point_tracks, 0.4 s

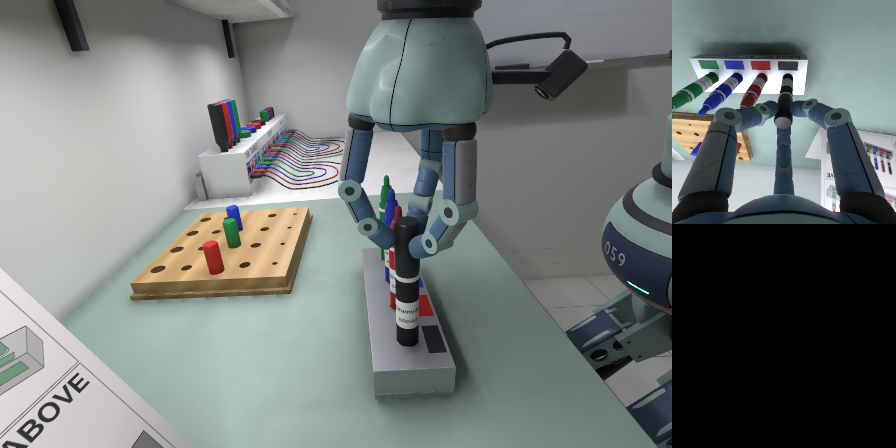R 58 6 284, 2 88 48, -52 42 -75, 16, tips 0 -16 146, 14 8 146, -14 8 146. Base. Camera 277, -9 -91 -41
0: (420.9, 68.8, 0.226)
1: (414.2, 221.4, 0.297)
2: (398.0, 240.8, 0.271)
3: (0.000, -0.016, 0.146)
4: (0.014, 0.008, 0.146)
5: (-0.014, 0.008, 0.146)
base: (0.000, 0.000, 0.000)

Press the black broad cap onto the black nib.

0: (420.5, 69.0, 0.226)
1: (411.3, 225.1, 0.292)
2: (402.0, 236.3, 0.277)
3: (0.000, -0.008, 0.143)
4: (0.003, 0.002, 0.141)
5: (-0.004, 0.002, 0.142)
